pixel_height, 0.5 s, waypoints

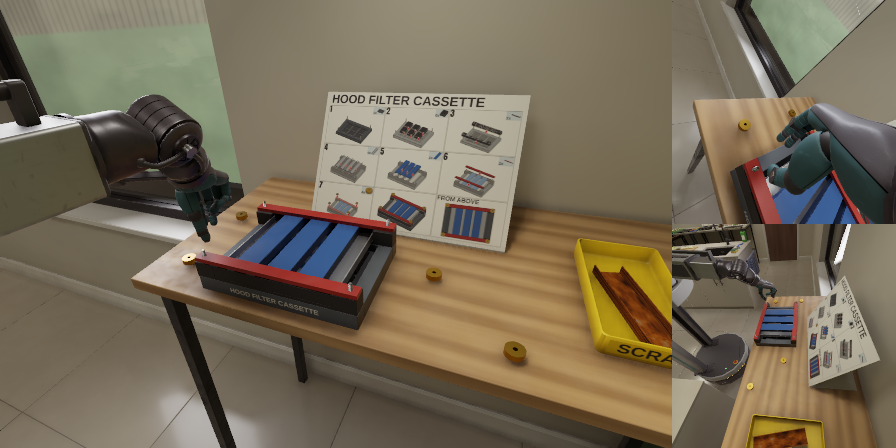R -247 313 554, 3 100 2, -20 -1 98, 36, tips 15 22 122, 24 73 123, 6 73 123, -8 32 78, -18 32 71. Base. Camera 425, -3 50 86, 100 6 0

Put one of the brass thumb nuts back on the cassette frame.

R180230078498449503501t500500501i500500500m500500500r500500499l500500501 B500500500
